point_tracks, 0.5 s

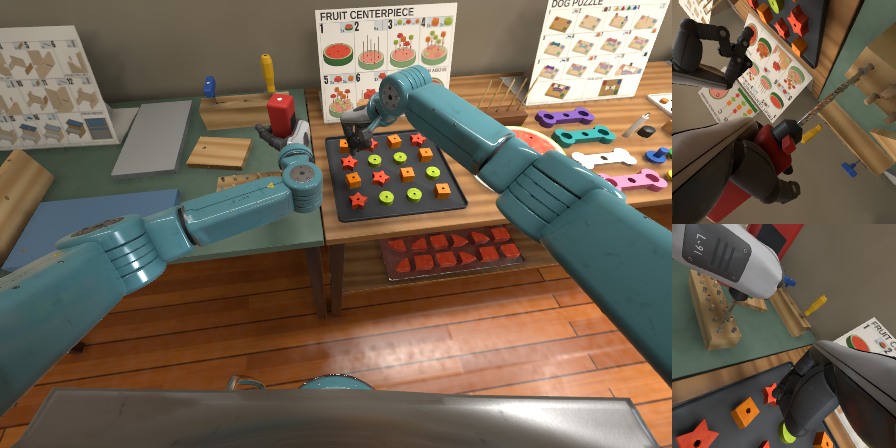R 43 -180 666, 0 56 83, -60 -67 45, 0, tips 21 44 80, 18 46 124, 6 44 75. L -146 -218 597, -79 -48 38, -61 68 -42, 0, tips 10 -24 125, 20 -39 107, 6 -32 88. Base. Camera 1366, 0 -56 -83
0: (355.7, 104.6, 0.567)
1: (355.2, 151.9, 0.662)
2: (350.1, 147.4, 0.671)
3: (0.021, 0.044, 0.080)
4: (0.018, 0.046, 0.124)
5: (0.006, 0.044, 0.075)
10: (310.0, 144.0, 0.552)
11: (265.3, 126.2, 0.593)
12: (271.7, 121.4, 0.602)
13: (0.010, -0.024, 0.125)
14: (0.020, -0.039, 0.107)
15: (0.006, -0.032, 0.088)
base: (0.000, 0.000, 0.000)

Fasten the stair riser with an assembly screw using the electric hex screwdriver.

0: (355.7, 104.6, 0.567)
1: (355.2, 151.8, 0.662)
2: (350.1, 147.4, 0.671)
4: (0.017, 0.048, 0.124)
10: (309.6, 140.1, 0.544)
11: (264.2, 122.2, 0.585)
12: (270.8, 117.3, 0.593)
13: (0.011, -0.046, 0.122)
14: (0.020, -0.033, 0.103)
15: (0.006, -0.024, 0.072)
